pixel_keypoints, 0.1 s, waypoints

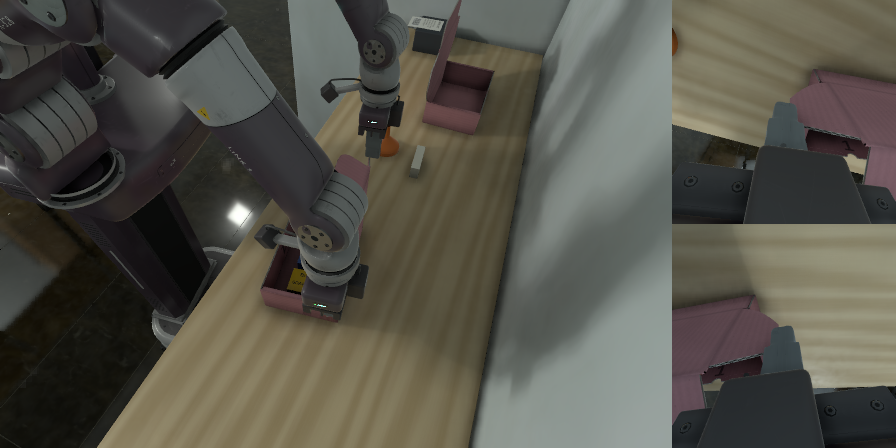R -7 123 557, 0 61 80, -24 77 -59, 0. L 75 -148 761, 1 60 80, -25 78 -58, 0. Base. Camera 714, 0 -60 -80

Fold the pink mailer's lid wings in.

R488554508492606510488628505 L536314498530397496533384500 B500500500
